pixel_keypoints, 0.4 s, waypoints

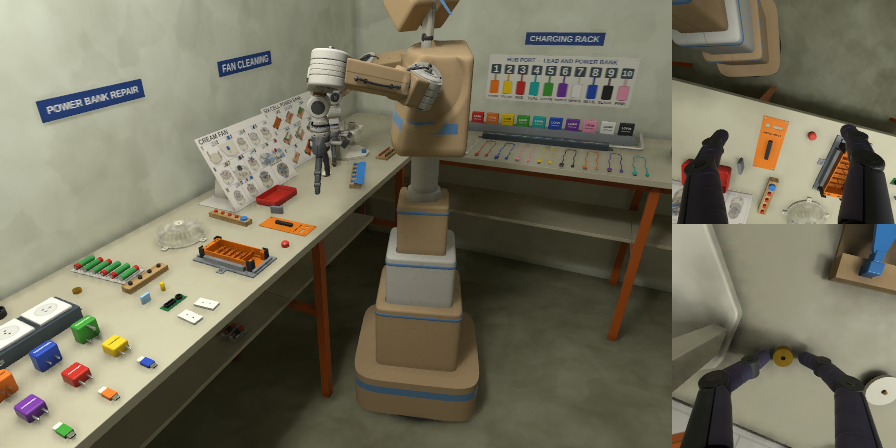R -9 -287 2147, 4 89 45, 5 45 -89, 33, tips 0 -25 146, 0 25 147. L -41 -136 1452, 3 89 46, -19 46 -87, 126, tips 0 75 146, 0 -74 147. Base. Camera 1587, -4 -89 -46

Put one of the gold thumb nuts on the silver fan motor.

R496369500497405495497408506t500508500i500490500 L484379500 B500500500
